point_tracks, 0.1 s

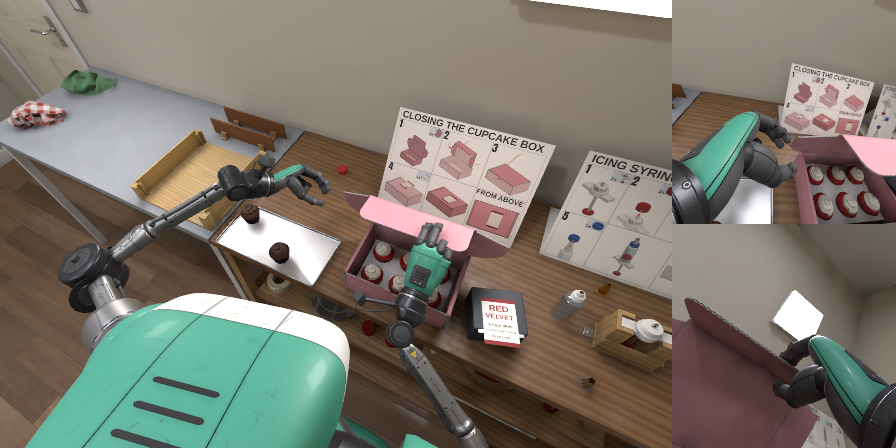R 208 28 795, 47 -49 73, 8 -80 -59, 20, tips 15 32 124, 25 67 125, 6 67 125, -10 42 58, -22 41 52. L -35 -71 905, 78 52 35, -25 77 -59, 30, tips 15 -25 124, 23 -69 125, 7 -69 125, -10 -40 66, -21 -39 60. Base. Camera 913, -7 -61 -79
0: (413.7, 268.1, 0.707)
1: (428.7, 243.0, 0.807)
2: (433.0, 228.5, 0.783)
3: (0.015, 0.032, 0.124)
4: (0.025, 0.067, 0.125)
5: (0.006, 0.067, 0.125)
6: (-0.010, 0.042, 0.058)
7: (-0.022, 0.041, 0.052)
10: (280.6, 166.1, 0.863)
11: (317.9, 201.5, 0.890)
12: (323.5, 187.1, 0.920)
13: (0.015, -0.025, 0.124)
14: (0.023, -0.069, 0.125)
15: (0.007, -0.069, 0.125)
16: (-0.010, -0.040, 0.066)
17: (-0.021, -0.039, 0.060)
base: (0.000, 0.000, 0.000)

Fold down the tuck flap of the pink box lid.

0: (414.1, 269.3, 0.715)
1: (427.9, 247.7, 0.819)
2: (432.8, 231.2, 0.794)
3: (0.015, 0.026, 0.125)
4: (0.022, 0.067, 0.124)
5: (0.006, 0.067, 0.124)
6: (-0.010, 0.040, 0.063)
7: (-0.022, 0.040, 0.055)
10: (280.9, 166.0, 0.864)
11: (318.2, 201.3, 0.891)
12: (323.8, 186.9, 0.920)
14: (0.024, -0.069, 0.125)
15: (0.006, -0.069, 0.125)
17: (-0.021, -0.039, 0.059)
